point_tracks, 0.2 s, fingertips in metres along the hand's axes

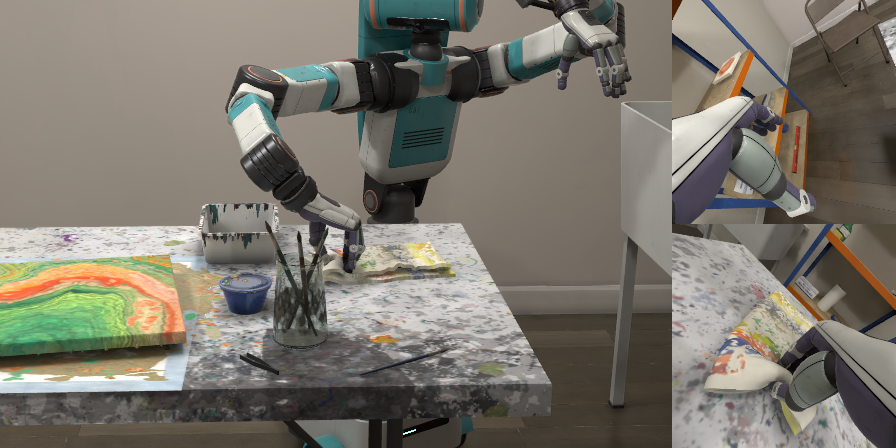R 4 65 1876, 6 94 32, 97 -14 22, 9, tips 15 34 123, 21 60 122, 4 57 123, -13 57 120, -28 60 108. L 442 -242 1976, 0 96 27, -57 -23 79, 93, tips 15 10 122, 21 -103 119, 4 -105 123, -13 -106 119, -28 -102 98. Camera 1355, 0 -96 -27
0: (333.2, 193.8, 1.837)
1: (329.1, 263.3, 1.873)
2: (346.0, 260.8, 1.879)
3 thumb: (0.015, 0.034, 0.123)
4 index: (0.021, 0.060, 0.122)
5 middle: (0.004, 0.057, 0.123)
6 ring: (-0.013, 0.057, 0.120)
7 little: (-0.028, 0.060, 0.108)
10: (589.9, 17.0, 1.943)
11: (562.0, 81.7, 2.021)
12: (609.8, 90.2, 1.932)
13 thumb: (0.015, 0.010, 0.122)
14 index: (0.021, -0.103, 0.119)
15 middle: (0.004, -0.105, 0.123)
16 ring: (-0.013, -0.106, 0.119)
17 little: (-0.028, -0.102, 0.098)

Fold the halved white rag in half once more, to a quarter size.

0: (333.4, 193.6, 1.837)
1: (331.6, 262.6, 1.874)
2: (343.2, 260.9, 1.878)
3 thumb: (0.017, 0.052, 0.116)
4 index: (0.021, 0.056, 0.121)
5 middle: (0.004, 0.054, 0.121)
6 ring: (-0.013, 0.056, 0.120)
7 little: (-0.028, 0.058, 0.108)
10: (589.9, 17.1, 1.943)
11: (562.0, 81.8, 2.021)
12: (609.8, 90.3, 1.931)
